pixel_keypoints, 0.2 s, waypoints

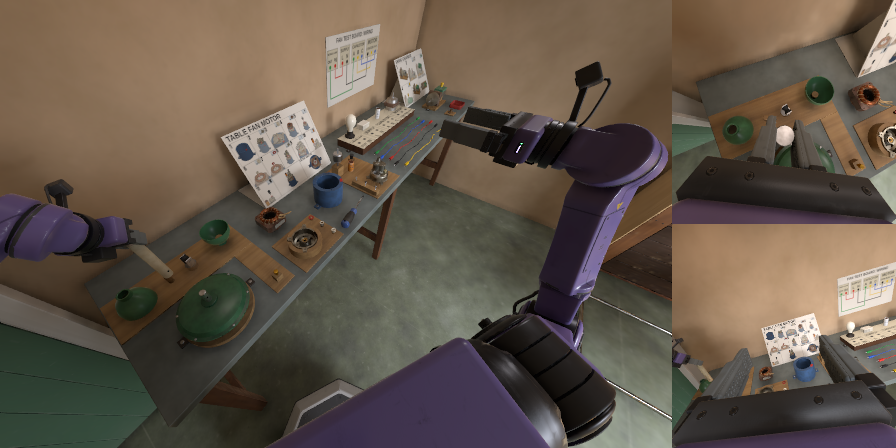R 232 -189 415, -71 -48 52, 71 -48 51, 94. L -460 37 506, -19 15 97, 94 -25 23, 23. Base. Camera 1431, 0 -66 -75

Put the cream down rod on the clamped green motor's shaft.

R698375500 L249522433310526446300528461
